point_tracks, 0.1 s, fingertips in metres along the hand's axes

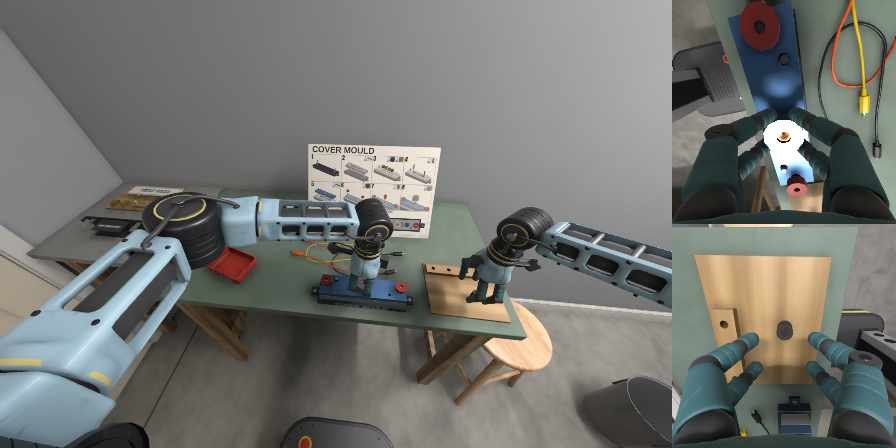R 356 165 581, 0 71 70, -10 70 -71, 50, tips 18 -34 131, 19 33 131, -19 33 131, -19 -33 131. L 69 152 582, 0 71 70, 30 -67 68, 10, tips 20 12 129, 19 -15 130, -19 -19 131, -19 19 131. Base. Camera 591, 0 -71 -70
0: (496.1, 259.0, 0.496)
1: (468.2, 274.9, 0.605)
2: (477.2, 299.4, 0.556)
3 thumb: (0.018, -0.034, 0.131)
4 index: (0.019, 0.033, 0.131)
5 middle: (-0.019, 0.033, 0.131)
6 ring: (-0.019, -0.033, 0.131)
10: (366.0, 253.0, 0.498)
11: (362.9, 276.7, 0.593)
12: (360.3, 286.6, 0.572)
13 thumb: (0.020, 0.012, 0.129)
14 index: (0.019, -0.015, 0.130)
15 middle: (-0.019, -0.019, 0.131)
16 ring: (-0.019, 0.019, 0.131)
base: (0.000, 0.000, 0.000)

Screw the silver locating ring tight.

0: (496.4, 259.2, 0.495)
1: (468.5, 275.0, 0.605)
2: (477.5, 299.6, 0.555)
10: (366.8, 252.9, 0.497)
11: (365.2, 279.9, 0.584)
12: (358.9, 283.3, 0.577)
13 thumb: (0.019, -0.007, 0.118)
14 index: (0.019, 0.018, 0.109)
15 middle: (-0.019, 0.017, 0.109)
16 ring: (-0.019, -0.019, 0.109)
